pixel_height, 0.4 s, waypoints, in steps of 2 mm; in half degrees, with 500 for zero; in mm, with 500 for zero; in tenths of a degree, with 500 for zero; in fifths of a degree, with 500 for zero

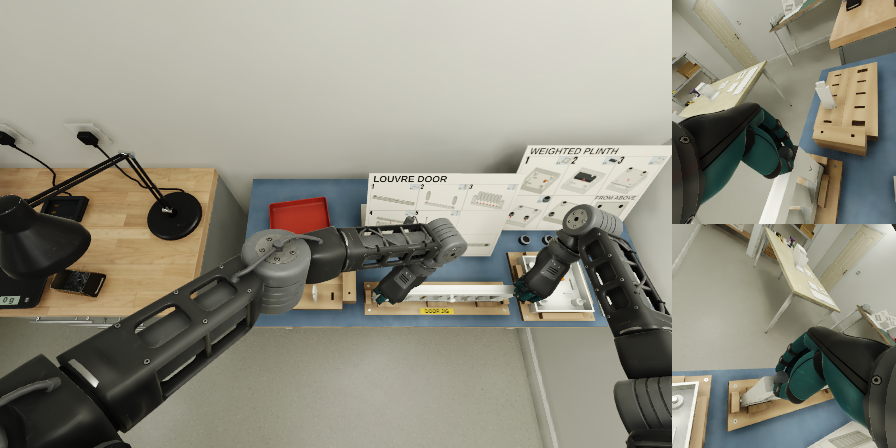R 481 753 141, 0 100 1, -57 1 -82, 15, tips 15 31 124, 24 61 125, 7 60 125, -10 43 56. L 133 762 143, 0 100 0, 73 0 68, 14, tips 13 -33 124, 24 -61 125, 6 -62 125, -10 -40 63. Base. Head 16 67. Camera 1732, 0 92 39, 100 0 0

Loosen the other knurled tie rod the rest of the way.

R523287490500500500485t500510497i500496499m500494497r500500501 L386287486500450500487t506484495i499508497m499509497r500500495 B500500500
